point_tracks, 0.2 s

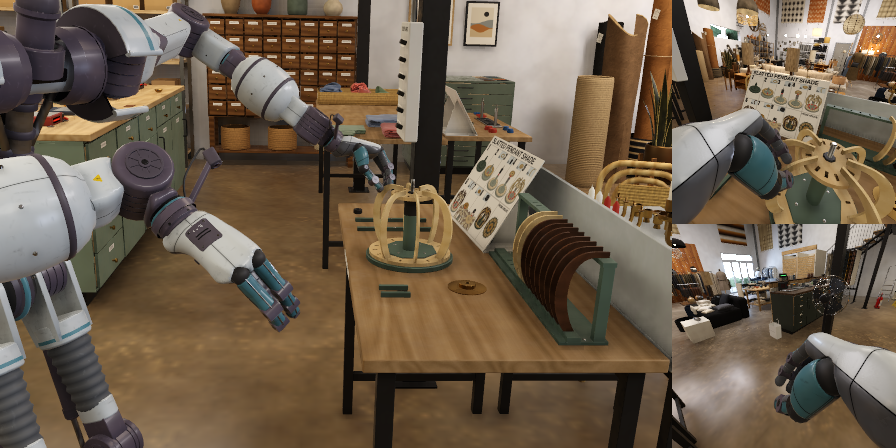R -80 114 916, 50 73 46, 48 20 -85, 14, tips 21 41 153, 34 75 155, 9 75 155. L 130 -110 1862, 44 88 -15, -72 26 -64, 11, tips 21 -42 153, 31 -73 154, 7 -72 153. Base. Camera 1437, 2 -96 -29
0: (224.2, 243.8, 0.861)
1: (270.6, 303.8, 0.930)
2: (280.7, 311.4, 0.901)
3: (0.021, 0.041, 0.153)
4: (0.034, 0.075, 0.155)
5: (0.009, 0.075, 0.155)
10: (362.4, 145.3, 1.879)
11: (378.2, 184.4, 1.852)
12: (385.8, 181.9, 1.872)
13: (0.021, -0.042, 0.153)
14: (0.031, -0.073, 0.154)
15: (0.007, -0.072, 0.153)
base: (0.000, 0.000, 0.000)

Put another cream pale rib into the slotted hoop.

0: (223.7, 243.7, 0.861)
1: (270.2, 303.7, 0.930)
2: (280.2, 311.3, 0.901)
3: (0.021, 0.042, 0.153)
5: (0.008, 0.075, 0.155)
10: (359.8, 135.0, 1.877)
11: (375.3, 174.1, 1.849)
12: (383.6, 171.5, 1.871)
13: (0.022, -0.041, 0.153)
14: (0.033, -0.075, 0.154)
15: (0.008, -0.074, 0.154)
